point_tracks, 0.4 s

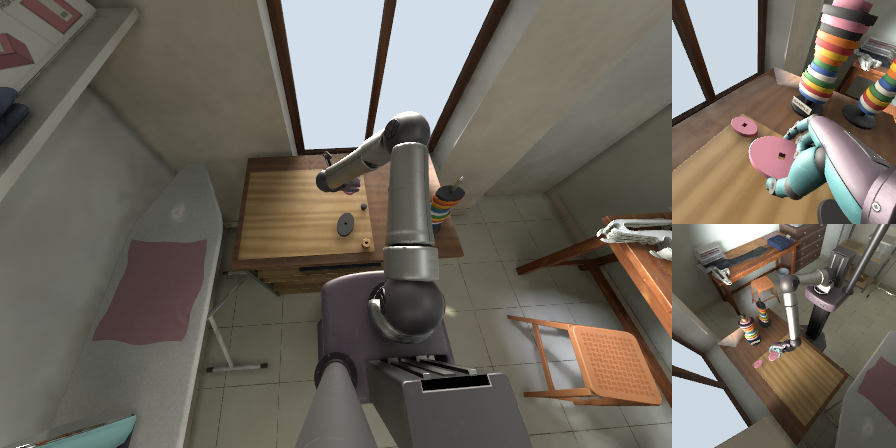R 52 -180 1006, -10 5 99, 97 -22 11, 41, tips 15 10 125, 15 87 126, 7 44 66, -10 40 59, -21 39 53. Base. Camera 1711, 0 -46 -89
0: (351.3, 176.0, 0.887)
1: (340.1, 184.3, 1.003)
2: (353.1, 181.6, 1.010)
3: (0.015, 0.010, 0.125)
4: (0.015, 0.087, 0.126)
5: (0.007, 0.044, 0.066)
6: (-0.010, 0.040, 0.059)
7: (-0.021, 0.039, 0.053)
base: (0.000, 0.000, 0.000)

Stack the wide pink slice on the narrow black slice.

0: (377.9, 168.8, 0.799)
1: (362.9, 179.3, 0.914)
2: (373.1, 176.3, 0.922)
3: (0.016, 0.029, 0.122)
4: (0.016, 0.069, 0.124)
5: (0.007, 0.045, 0.063)
6: (-0.010, 0.041, 0.057)
7: (-0.021, 0.040, 0.052)
